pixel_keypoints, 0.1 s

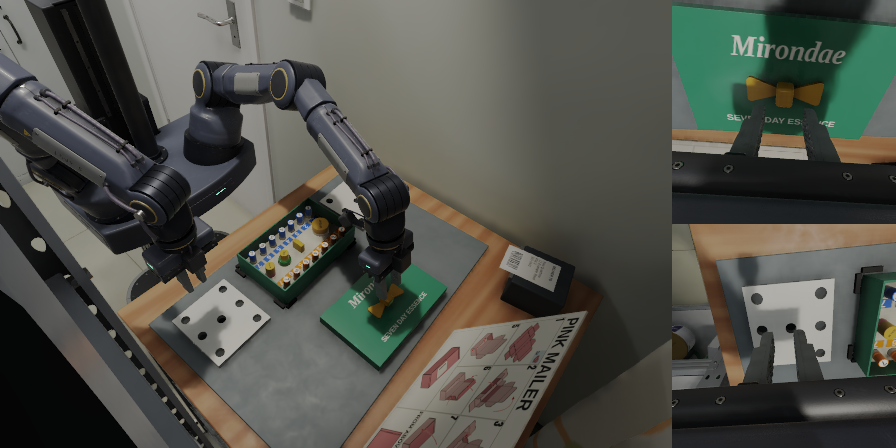R -265 106 763, -3 66 75, 64 -56 53, 19. L 107 126 826, 13 76 64, 67 -54 51, 37. Base. Camera 784, 3 -67 -75

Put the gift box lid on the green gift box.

R342522500 L548533510 B500500500
